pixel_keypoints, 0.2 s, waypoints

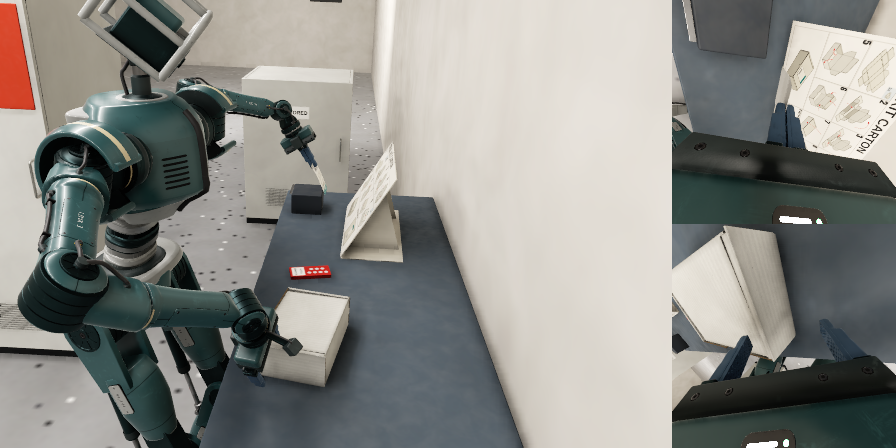R -139 267 1073, 9 58 81, -21 81 -55, 92. L -78 -205 1823, 50 81 32, 86 -43 -26, 0. Base. Camera 753, 4 -92 -40

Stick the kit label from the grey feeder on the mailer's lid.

R418660500 L468370469487417470484418469 B500500500
